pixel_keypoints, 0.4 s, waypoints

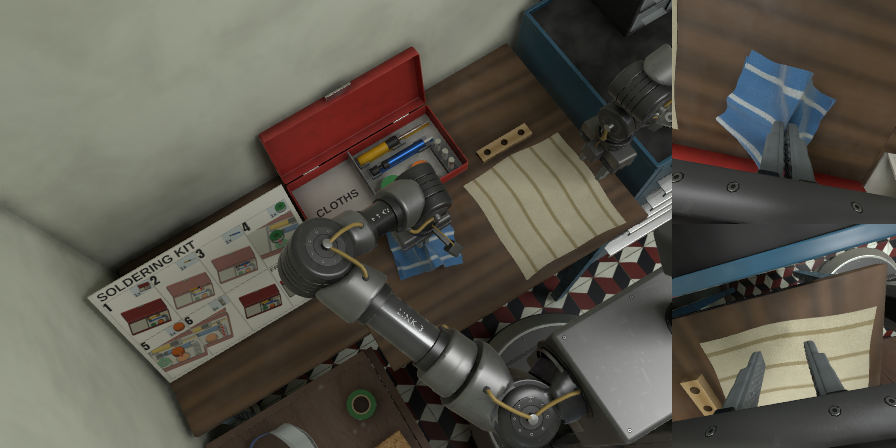R 544 -125 1421, 7 36 93, 48 80 -35, 44. L 178 34 1398, 13 32 94, -85 52 -6, 4. Base. Camera 1428, -13 -33 -94

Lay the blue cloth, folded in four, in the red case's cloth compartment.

R772370500 L583478452577514456590502456 B500500500
